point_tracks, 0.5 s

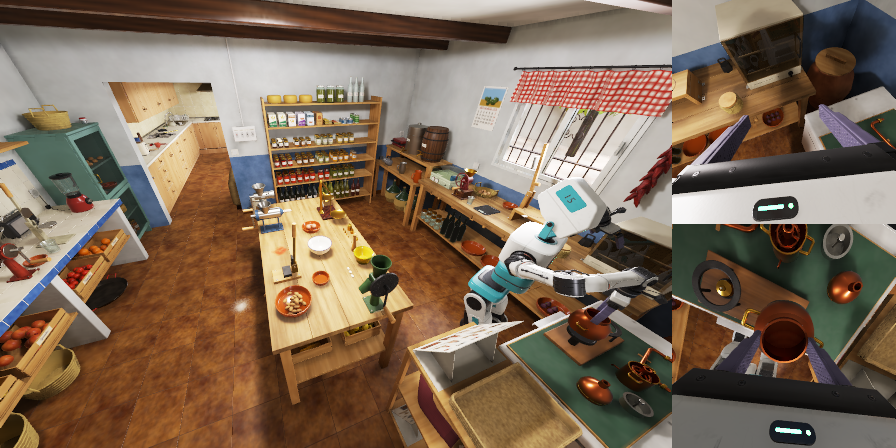R 1207 423 1033, -2 83 56, -81 32 -50, 84. L 1517 82 1259, 69 55 46, 11 55 -83, 128. Base. Camera 1172, 1 -83 -55
0: (615.5, 298.1, 0.966)
1: (599.3, 309.1, 1.059)
2: (594.3, 320.8, 1.007)
10: (601.9, 225.9, 1.204)
11: (620.2, 246.0, 1.198)
12: (591.1, 229.9, 1.320)
base: (0.000, 0.000, 0.000)

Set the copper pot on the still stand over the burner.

0: (634.2, 290.1, 0.994)
1: (616.9, 302.0, 1.084)
2: (613.3, 312.1, 1.038)
10: (601.8, 225.8, 1.204)
11: (620.1, 245.9, 1.198)
12: (591.0, 229.9, 1.320)
